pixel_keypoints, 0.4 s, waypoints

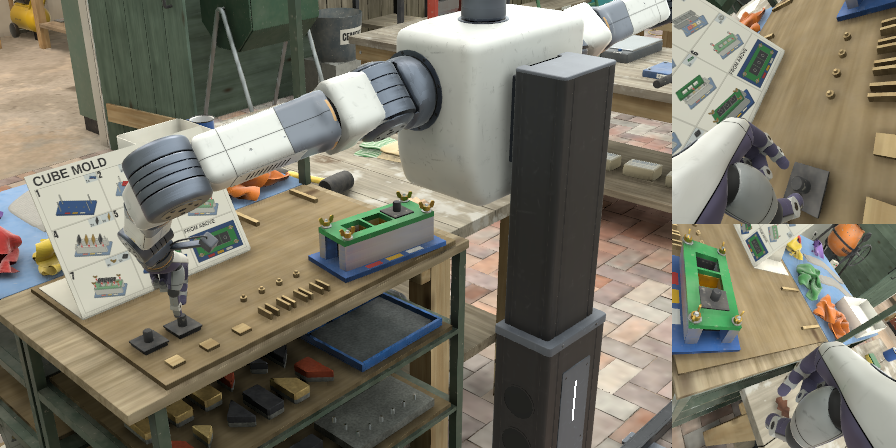R 311 -191 1995, 4 91 41, -99 -1 12, 11, tips 15 29 125, 15 66 126, 7 44 74, -10 40 66, -21 39 60. L -293 151 1620, 4 91 41, -2 42 -91, 17, tips 15 -24 124, 15 -70 125, 6 -43 74, -10 -40 66, -22 -39 59. Base. Camera 861, -4 -91 -41

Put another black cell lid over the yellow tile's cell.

R634300500t500499500i500500500m500500499r500500500l500500500 L339553508345643510347631506t500500500i500501500m500500500r500500500l500500499 B500500500
